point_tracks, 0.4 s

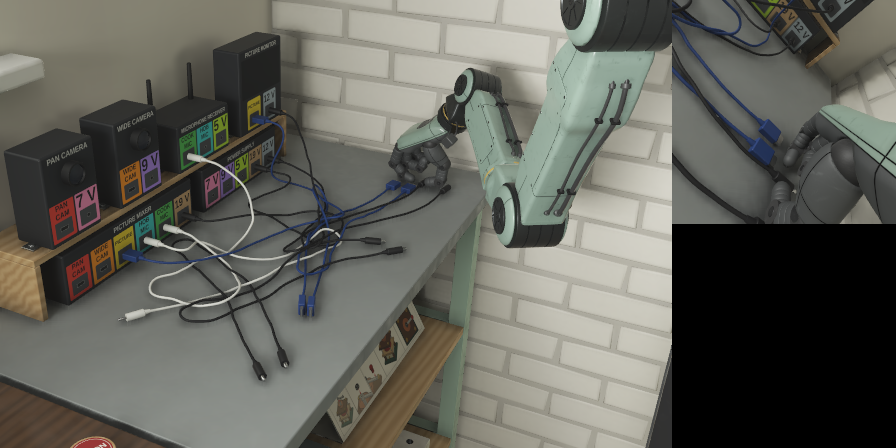R 176 -83 1705, 12 80 59, -83 -25 50, 10, tips 22 35 129, 24 77 130, 8 52 90, -13 48 80. Base. Camera 707, 2 -89 -46
0: (416.7, 132.7, 1.635)
1: (426.6, 184.5, 1.698)
2: (413.6, 181.2, 1.713)
3: (0.022, 0.035, 0.129)
4: (0.024, 0.077, 0.130)
5: (0.008, 0.052, 0.090)
6: (-0.013, 0.048, 0.080)
base: (0.000, 0.000, 0.000)

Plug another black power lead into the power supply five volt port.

0: (417.9, 135.2, 1.634)
1: (426.1, 186.5, 1.701)
2: (413.2, 182.9, 1.715)
4: (0.024, 0.077, 0.131)
5: (0.009, 0.052, 0.089)
